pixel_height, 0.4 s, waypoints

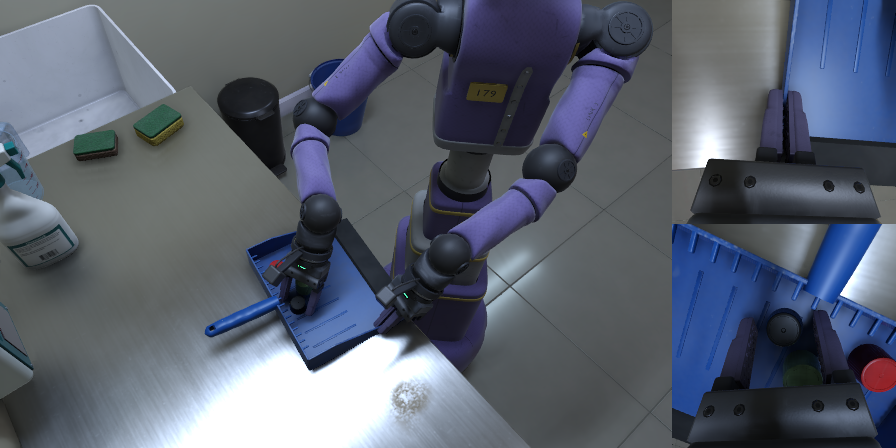R -69 818 424, -25 87 -43, -87 0 49, 45. L 80 820 380, -54 78 -31, -50 0 87, 3. Camera 843, 0 81 59, 100 0 0

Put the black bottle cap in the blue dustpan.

R296296041 L382324023500500500533
